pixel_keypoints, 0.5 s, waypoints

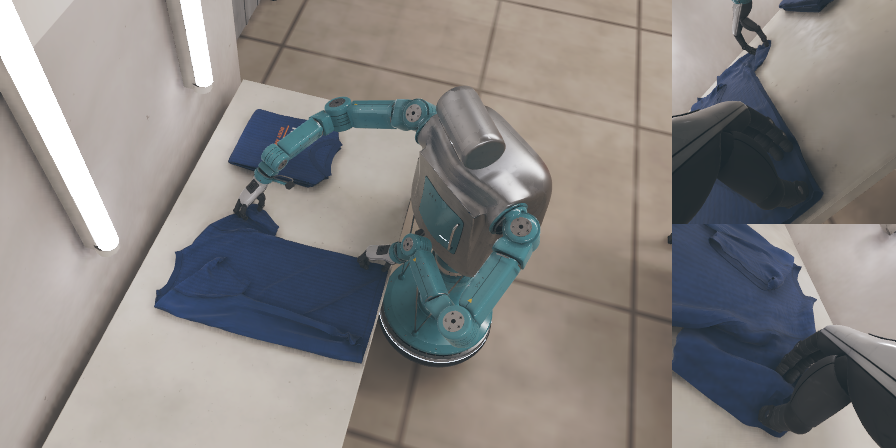R -279 -39 2084, -6 58 81, -81 45 -37, 41, tips 15 19 124, 21 75 126, 4 75 125. L 125 134 1986, -6 56 83, 96 27 -12, 39, tips 15 -20 124, 21 -73 125, 4 -73 125. Base. Camera 1726, 4 -56 -83

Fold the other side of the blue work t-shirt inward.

R414450502423477501410487503t500502500i500498500m500498501 L542532501545565502530558501t500496500i499502500m500501500 B500500500
